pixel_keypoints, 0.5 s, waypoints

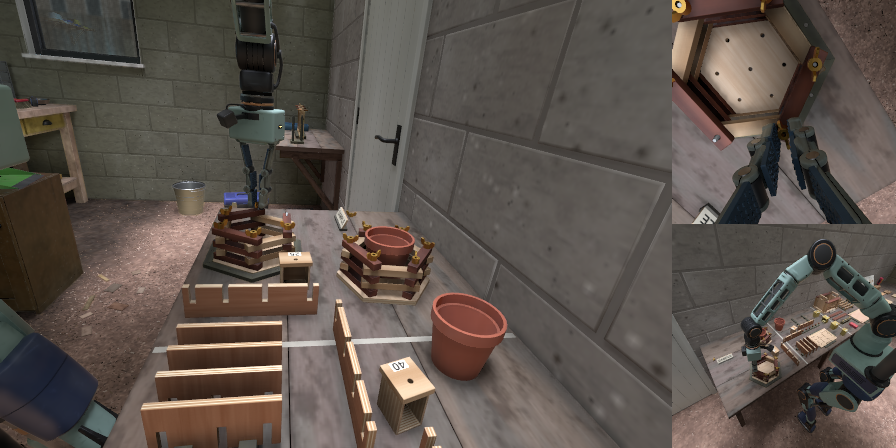R -169 -58 713, -8 92 38, -97 -16 18, 11. Base. Camera 334, 8 -92 -38

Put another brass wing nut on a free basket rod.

R421377502426463500417460505 B500500500
